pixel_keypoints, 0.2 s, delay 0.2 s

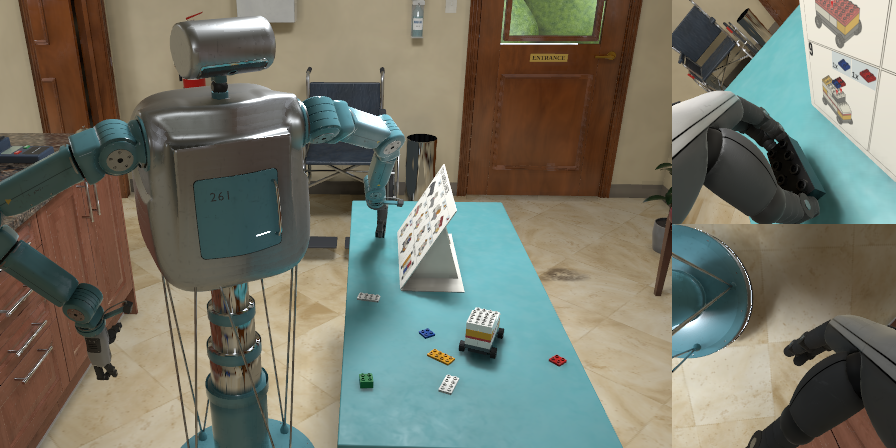R -547 312 1638, 3 17 98, -8 98 -17, 96, tips 15 -12 123, 21 106 124, 4 106 125. L 155 19 2278, 1 91 41, -16 40 -90, 57, tips 15 -12 125, 21 -84 125, 4 -84 125. Base. Camera 1707, 0 -92 -40

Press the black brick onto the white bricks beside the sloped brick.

R261688500t500500500i500500500m500500500 L550416466547473470552463464t503462490i499527495m500515497 B500500500
